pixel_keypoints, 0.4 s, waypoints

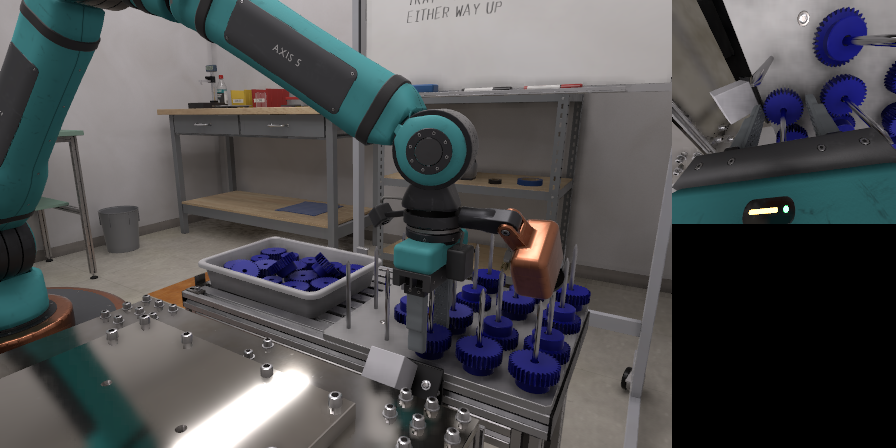R 116 131 562, 2 97 25, 58 -21 78, 58. Camera 300, -1 -97 -25

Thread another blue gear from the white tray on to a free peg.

R587380469570544468598519471
